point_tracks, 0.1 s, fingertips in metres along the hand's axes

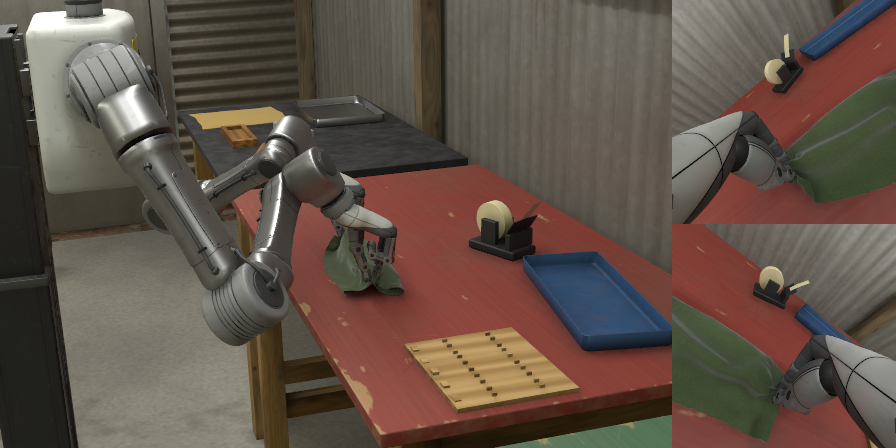R 69 91 1800, 4 95 31, 98 -10 17, 0, tips 17 41 135, 18 57 136, 7 47 71, -11 45 62. L 22 16 2040, 4 95 31, -98 9 -16, 0, tips 17 -41 135, 18 -58 136, 7 -47 74, -11 -43 66. Base. Camera 680, -4 -95 -31
0: (370.4, 210.3, 1.764)
1: (367.0, 272.7, 1.799)
2: (377.5, 271.6, 1.802)
3 thumb: (0.017, 0.041, 0.135)
4 index: (0.018, 0.057, 0.136)
5 middle: (0.007, 0.047, 0.071)
6 ring: (-0.011, 0.045, 0.062)
10: (343.6, 175.5, 2.003)
11: (340.9, 231.2, 2.038)
12: (350.3, 230.3, 2.041)
13 thumb: (0.017, -0.041, 0.135)
14 index: (0.018, -0.058, 0.136)
15 middle: (0.007, -0.047, 0.074)
16 ring: (-0.011, -0.043, 0.066)
base: (0.000, 0.000, 0.000)

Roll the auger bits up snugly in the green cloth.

0: (370.9, 209.9, 1.763)
1: (367.5, 272.4, 1.799)
2: (378.0, 271.3, 1.802)
3 thumb: (0.021, 0.074, 0.120)
4 index: (0.024, 0.025, 0.120)
5 middle: (0.007, 0.047, 0.069)
6 ring: (-0.011, 0.045, 0.061)
10: (343.5, 175.0, 2.003)
11: (340.8, 230.7, 2.039)
12: (350.2, 229.8, 2.042)
13 thumb: (0.021, -0.072, 0.121)
14 index: (0.024, -0.027, 0.120)
15 middle: (0.007, -0.047, 0.071)
16 ring: (-0.011, -0.044, 0.063)
